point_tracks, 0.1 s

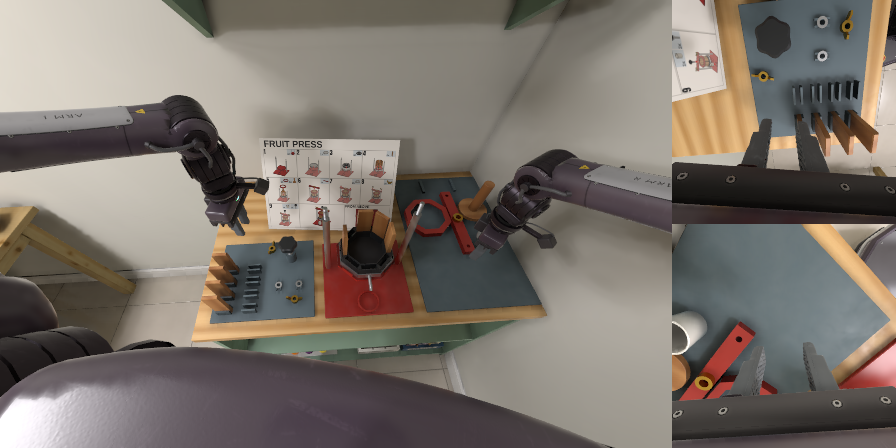R 388 69 687, 0 58 82, -65 62 -44, 40. L -236 4 635, 1 58 82, -12 81 -57, 26. Base. Head 11 54. Camera 730, 0 -58 -82
0: (501.2, 223.1, 0.589)
1: (481.8, 241.2, 0.700)
2: (472.9, 255.8, 0.674)
10: (223.6, 192.5, 0.537)
11: (238.1, 232.3, 0.622)
12: (244.1, 217.4, 0.648)
base: (0.000, 0.000, 0.000)
head: (0.196, 0.950)

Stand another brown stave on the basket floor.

10: (201.0, 205.1, 0.538)
11: (218.9, 243.1, 0.623)
12: (224.0, 227.8, 0.649)
